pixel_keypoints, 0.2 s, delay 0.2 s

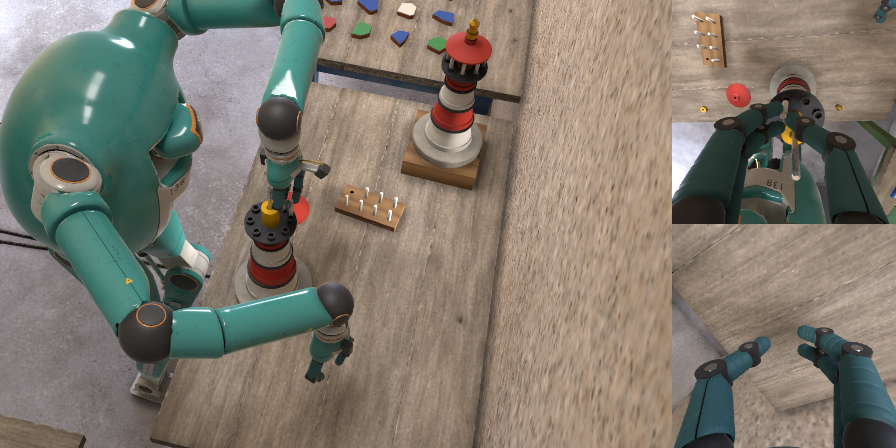R -16 269 1490, -4 58 81, 57 -65 50, 30, tips 0 -24 145, 12 23 146, -12 23 147. L -90 -46 1472, 1 53 85, -32 80 -50, 0, tips 0 9 145, 12 -9 148, -12 -6 146. Base. Camera 1504, 4 -58 -82

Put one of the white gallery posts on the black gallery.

R493665500484722501497696499t500500500i500500500m500500500 L446407503449471502453459502t500498499i500503498m500499500 B500500500
